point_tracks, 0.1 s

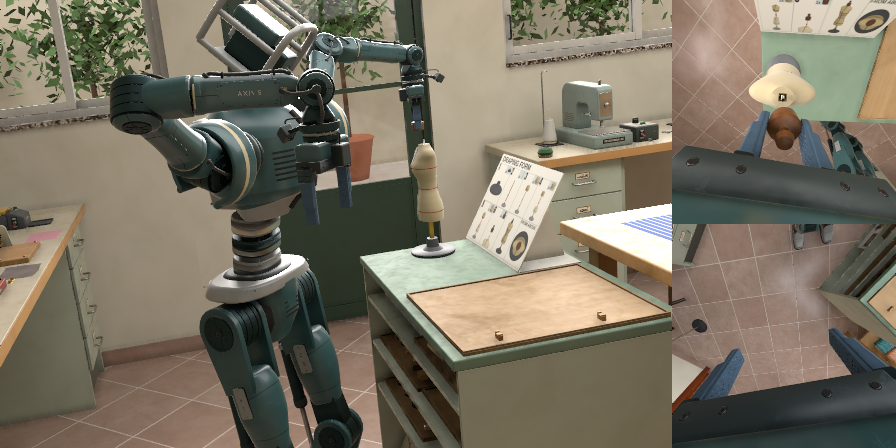R -11 -26 1367, 11 97 24, 47 -26 84, 110. L 247 -302 2407, 12 96 24, 1 24 -97, 38. Base. Camera 714, -11 -97 -24
0: (320.8, 139.3, 1.339)
1: (310.2, 217.7, 1.312)
2: (346.1, 199.3, 1.422)
10: (412.4, 84.2, 2.378)
11: (417.3, 125.0, 2.379)
12: (415.2, 122.8, 2.435)
base: (0.000, 0.000, 0.000)

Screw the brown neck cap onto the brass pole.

0: (320.9, 139.6, 1.339)
1: (310.3, 218.0, 1.312)
2: (346.1, 199.5, 1.422)
10: (412.7, 90.0, 2.381)
11: (417.2, 129.9, 2.400)
12: (415.9, 129.2, 2.420)
